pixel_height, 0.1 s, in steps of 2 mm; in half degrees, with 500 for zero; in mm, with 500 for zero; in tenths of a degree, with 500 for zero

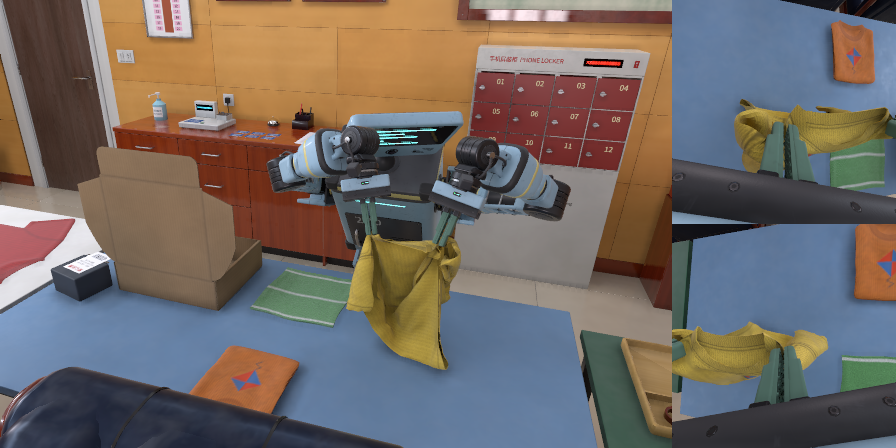R 87 464 1002, 13 88 -45, -98 17 5, 3. L 238 466 954, -36 88 -31, -84 -17 52, 4. Base. Camera 1536, 0 41 91, 100 -1 0

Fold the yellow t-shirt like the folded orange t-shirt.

R374219546502502498503 L443229546503498501496 B500500500
